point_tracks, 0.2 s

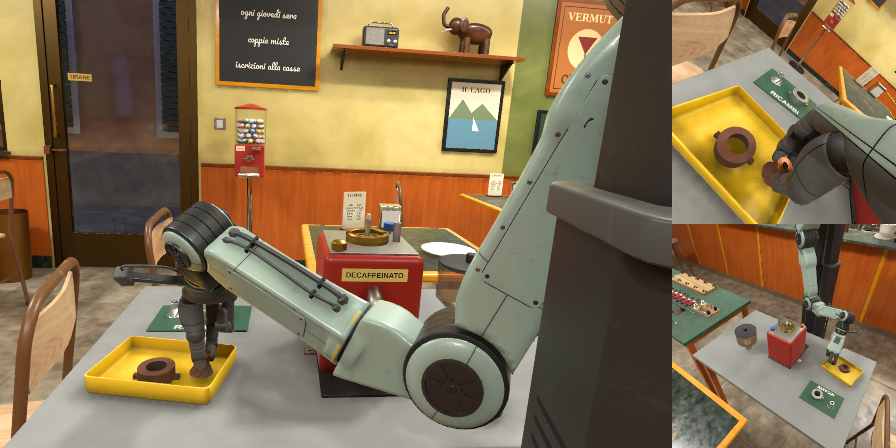R -218 213 732, -5 98 21, -13 -21 97, 13, tips 20 39 148, 31 71 150, 8 71 150, -13 52 68. Camera 418, 5 -98 -21
0: (199.9, 284.0, 0.707)
1: (199.3, 359.0, 0.716)
2: (202.5, 349.1, 0.748)
3: (0.020, 0.039, 0.148)
4: (0.031, 0.071, 0.150)
5: (0.008, 0.071, 0.150)
6: (-0.013, 0.052, 0.068)

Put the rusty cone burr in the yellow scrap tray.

0: (199.7, 291.6, 0.708)
1: (199.0, 366.1, 0.718)
2: (202.1, 356.1, 0.749)
3: (0.019, 0.039, 0.148)
4: (0.031, 0.072, 0.150)
5: (0.008, 0.072, 0.150)
